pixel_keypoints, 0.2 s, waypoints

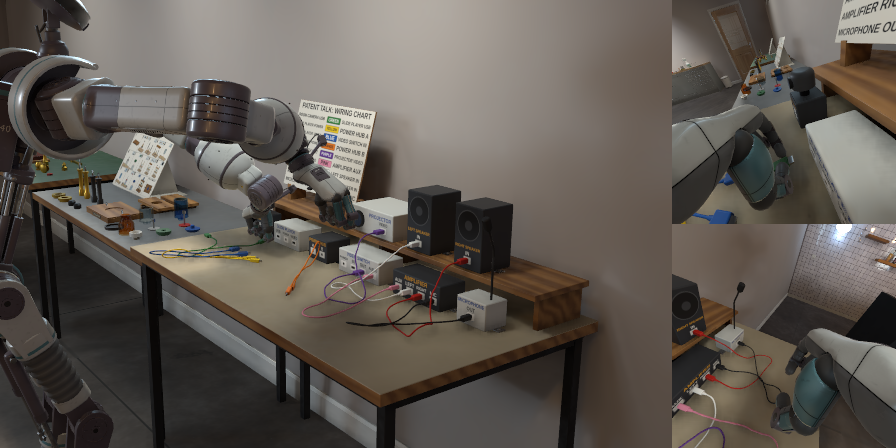R 9 10 2039, 21 90 39, 58 21 -79, 20, tips 24 30 133, 25 86 135, 9 54 93. L -236 51 2712, 17 85 49, 65 28 -70, 3, tips 23 -41 133, 27 -72 137, 9 -57 77. Base. Camera 1571, 0 -97 -26

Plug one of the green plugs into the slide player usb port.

R492437500499502499506506502t500500500i500500500m500500499 L415475496424525498421522495t505482490i503518488 B500500500
